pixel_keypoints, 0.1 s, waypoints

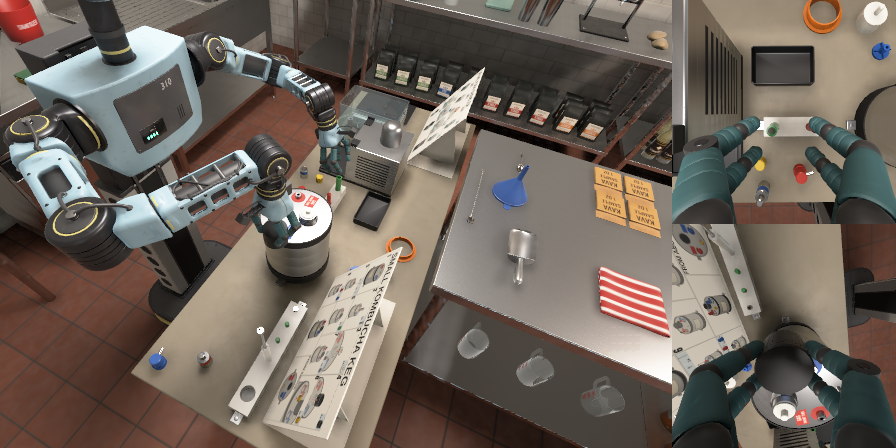R -142 15 791, -8 62 78, -78 -53 34, 39, tips 19 -27 130, 19 29 131, -19 29 131, -19 -28 130. L 8 -198 1099, 24 72 65, -43 68 -59, 50, tips 19 33 131, 19 -32 131, -19 -32 131, -19 32 131. Base. Camera 1682, 7 -63 -78

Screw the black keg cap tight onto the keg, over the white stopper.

R448426506460485514442477497t499521493i500466486m500466486r500533487 L492359500498417503505400498t500499499i500500500m500500500r500500500 B501500500
